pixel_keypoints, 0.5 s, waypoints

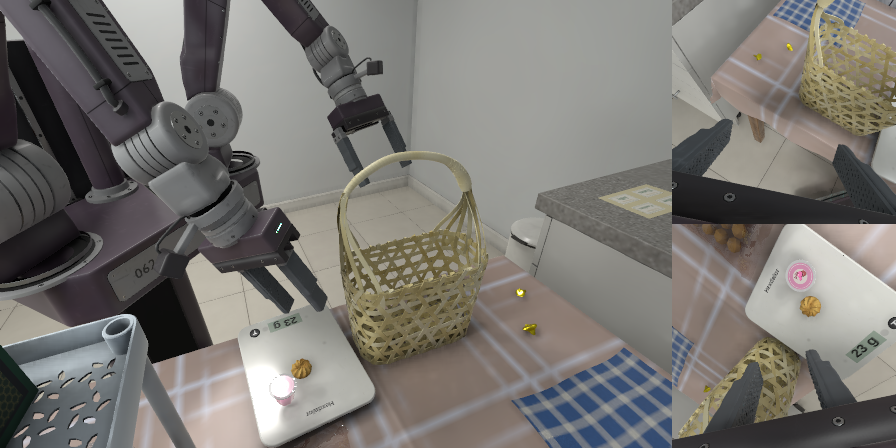R -49 107 470, 48 71 51, -83 19 52, 49. L 98 -109 674, 44 90 4, -77 40 -50, 110. Camera 474, -7 -86 -51

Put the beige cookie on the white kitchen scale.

R399492448479585434448577470 L521337500523435498570402502
